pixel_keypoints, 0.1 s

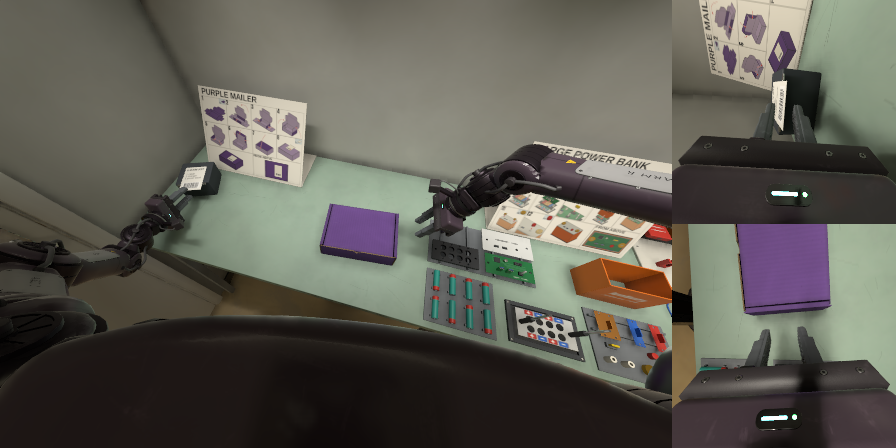R 244 8 647, -40 41 82, 18 -84 51, 36. L -528 -104 785, 19 -70 69, 2 70 71, 24. Base. Head 6 58. Camera 698, 0 -52 -85

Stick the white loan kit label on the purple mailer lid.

R617474501583515501583491501 L328482518355456516348442517 B500500500 E500500
